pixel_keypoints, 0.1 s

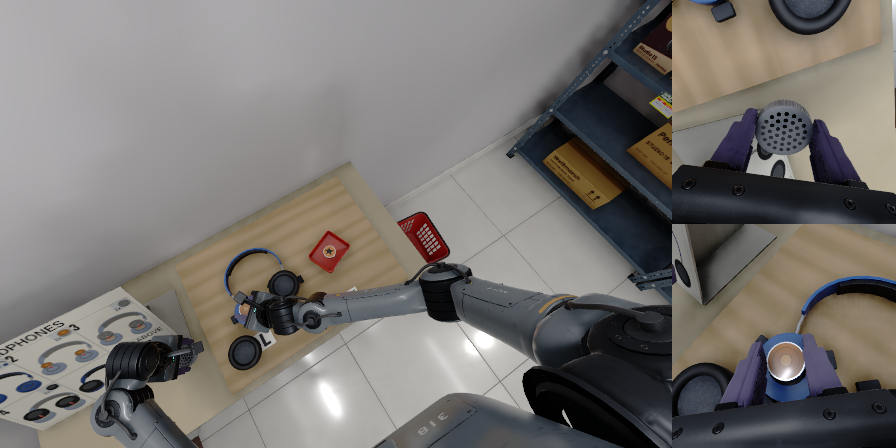R -259 238 837, -69 11 71, 22 -91 35, 39. L -390 340 766, 0 36 93, 5 93 -36, 55. Base. Camera 938, 0 -36 -93

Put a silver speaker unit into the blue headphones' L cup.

R430631509405638510411611506 L323698500347715502351674498
